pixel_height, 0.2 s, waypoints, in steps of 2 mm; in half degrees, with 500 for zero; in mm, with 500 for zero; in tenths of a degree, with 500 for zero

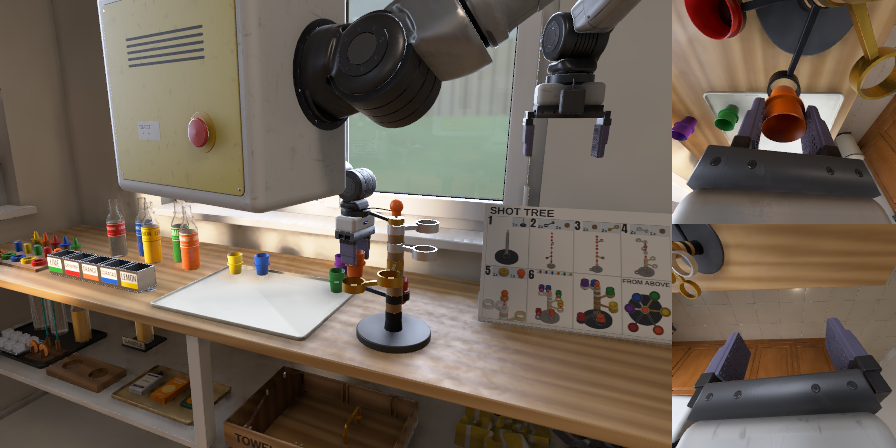R 374 56 754, 0 100 0, 96 0 -28, 94. L 45 329 1032, -1 100 0, -58 0 -82, 46. Base. Camera 1294, 0 23 97, 100 0 0

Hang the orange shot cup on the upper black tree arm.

R561148619 L354258480500500500498 B500500500
